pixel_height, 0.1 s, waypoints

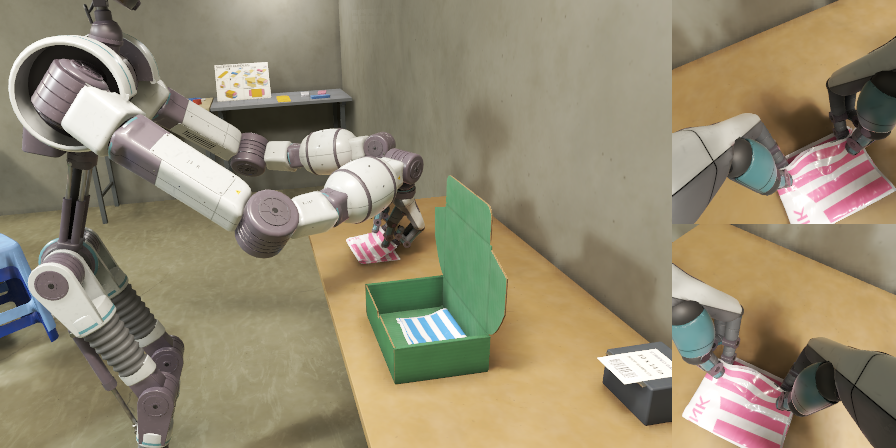R 119 624 1468, -57 81 10, 82 56 14, 0, tips 21 52 154, 24 70 156, 9 55 85. L 100 628 1592, -50 82 -28, -82 -55 -14, 0, tips 21 -50 154, 25 -68 156, 9 -55 81. Base. Camera 666, -2 36 93, 100 5 0

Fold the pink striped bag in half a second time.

R389243040500500500501t501507498i501493498m500500500 L380228037t501491497i501510497m500500500 B500499500
